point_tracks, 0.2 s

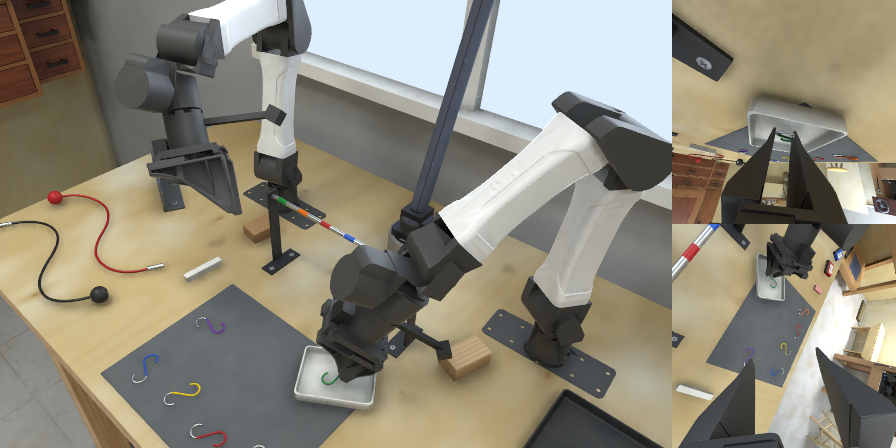R -148 -26 764, 21 98 0, 8 -2 -100, 75. L 18 218 785, -59 60 54, -10 61 -78, 21. Camera 1516, 1 -79 -61
0: (215.7, 123.9, 0.765)
1: (236.3, 206.6, 0.812)
2: (228.6, 203.1, 0.717)
10: (400.1, 330.0, 0.720)
11: (346.1, 381.2, 0.769)
12: (348.2, 358.5, 0.801)

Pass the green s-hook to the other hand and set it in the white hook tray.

0: (215.7, 123.9, 0.765)
1: (236.3, 206.6, 0.811)
2: (228.6, 203.1, 0.717)
10: (399.9, 330.7, 0.721)
11: (345.8, 385.4, 0.765)
12: (348.6, 355.9, 0.807)
